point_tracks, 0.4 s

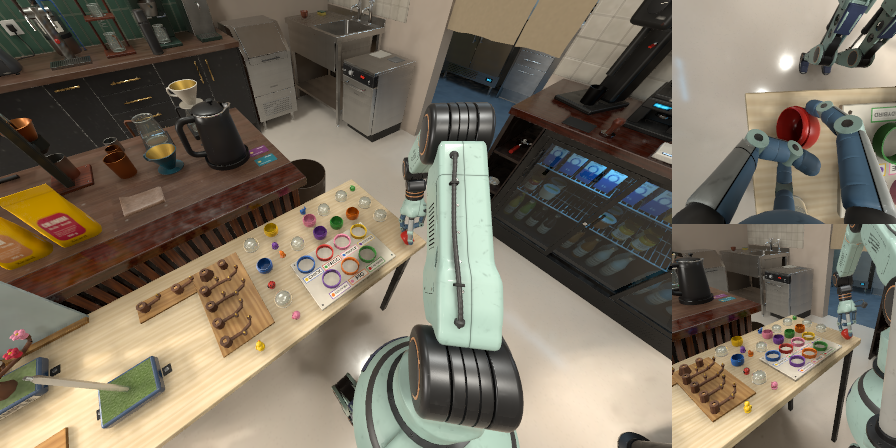R 285 39 875, 12 87 49, -99 14 0, 53, tips 0 28 102, 32 19 152, -33 19 152. Base. Camera 754, 0 -62 -78
0: (413.1, 204.2, 0.817)
1: (421.6, 232.0, 0.875)
2: (402.2, 234.8, 0.875)
3: (0.000, 0.028, 0.102)
4: (0.032, 0.019, 0.152)
5: (-0.033, 0.019, 0.152)
base: (0.000, 0.000, 0.000)

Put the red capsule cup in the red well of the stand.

0: (405.2, 204.5, 0.818)
1: (419.0, 230.4, 0.869)
2: (403.5, 234.8, 0.877)
4: (0.029, 0.018, 0.151)
5: (-0.029, 0.019, 0.151)
